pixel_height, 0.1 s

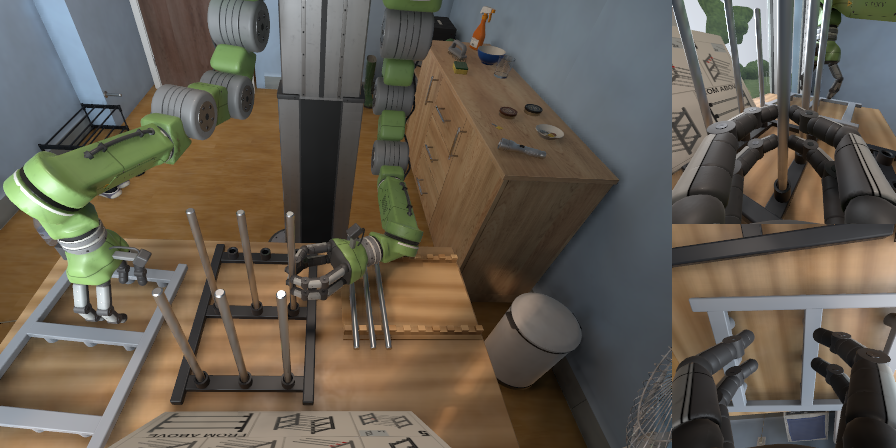R -353 569 364, 0 100 0, -7 0 -100, 61, tips 18 -39 147, 18 39 147, -18 39 147, -18 -39 147. L -44 545 398, -88 -2 -48, -48 1 88, 6, tips 19 10 145, 18 -12 146, -18 -12 145, -18 10 145. Base. Camera 666, 4 70 71, 100 -6 0

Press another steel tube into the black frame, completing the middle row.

R121296096500500500501t500500500i500500500m500500500r500500500 L293280116501500499494t500494497i500510496m500510496r500490495 B500500500
